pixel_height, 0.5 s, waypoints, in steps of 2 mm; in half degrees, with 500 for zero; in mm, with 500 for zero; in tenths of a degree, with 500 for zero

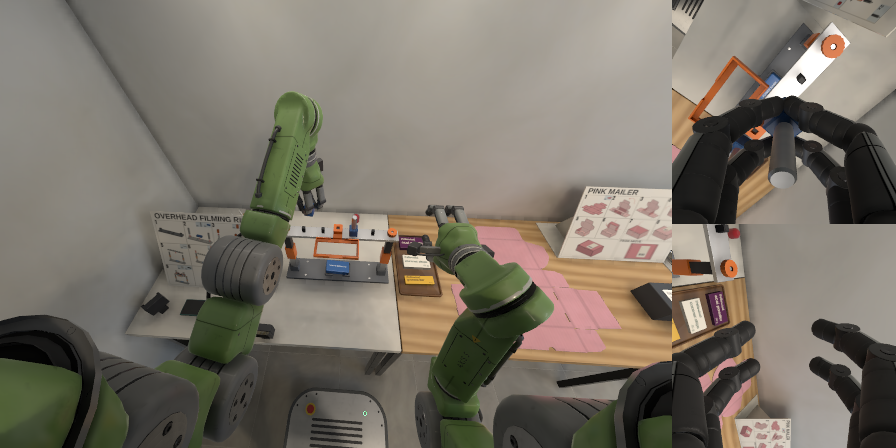R 224 415 334, 6 50 86, 1 -87 50, 45, tips 18 -31 147, 18 31 147, -18 31 147, -18 -30 147. L -76 481 461, -1 100 -1, -60 0 80, 0, tips 20 6 145, 18 -7 145, -18 -7 145, -18 6 146. Base. Camera 1665, 0 77 64, 100 0 0

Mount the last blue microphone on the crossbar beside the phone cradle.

R436226625500500500501t500501500i500500500m500500500r500500500 L320212572501490498500t499480488i501532479m501532479r501466477 B500500500
